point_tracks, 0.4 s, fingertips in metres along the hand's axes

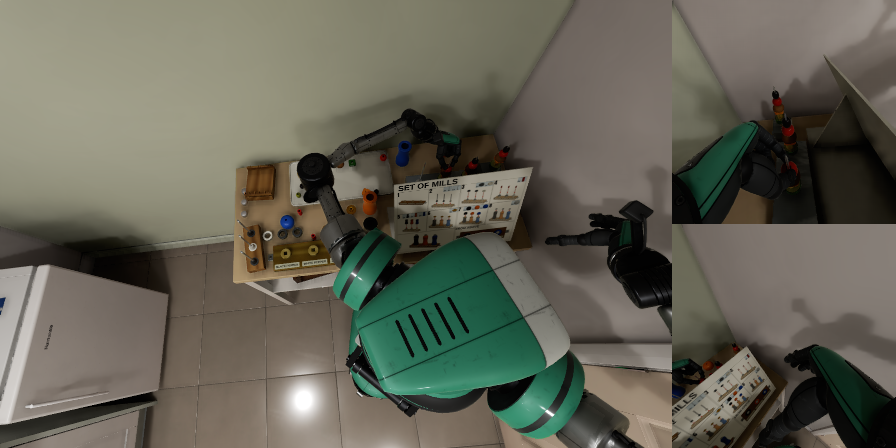R 488 12 628, -25 -10 96, 91 -37 19, 96, tips 15 -12 123, 21 106 124, 4 106 125, -13 107 122, -28 104 102. L 377 -198 1023, 26 71 65, -92 39 -7, 3, tips 16 -33 124, 16 -58 125, 6 -44 69, -10 -41 62, -21 -40 56. Base. Camera 1070, -9 -36 -93
0: (645.4, 237.6, 0.512)
1: (551.9, 240.0, 0.616)
2: (594.9, 218.6, 0.639)
3 thumb: (0.015, -0.012, 0.123)
4 index: (0.021, 0.106, 0.124)
5 middle: (0.004, 0.106, 0.125)
6 ring: (-0.013, 0.107, 0.122)
7 little: (-0.028, 0.104, 0.102)
10: (447.6, 130.7, 0.944)
11: (445.0, 164.7, 1.022)
12: (451.3, 162.1, 1.023)
13 thumb: (0.016, -0.033, 0.124)
14 index: (0.016, -0.058, 0.125)
15 middle: (0.006, -0.044, 0.069)
16 ring: (-0.010, -0.041, 0.062)
17 little: (-0.021, -0.040, 0.056)
base: (0.000, 0.000, 0.000)

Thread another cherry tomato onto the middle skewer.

0: (645.4, 237.3, 0.512)
1: (551.9, 239.7, 0.617)
2: (594.9, 218.4, 0.639)
10: (446.1, 127.3, 0.944)
11: (442.6, 162.0, 1.021)
12: (450.8, 158.6, 1.023)
13 thumb: (0.016, -0.027, 0.124)
14 index: (0.016, -0.064, 0.125)
15 middle: (0.006, -0.044, 0.070)
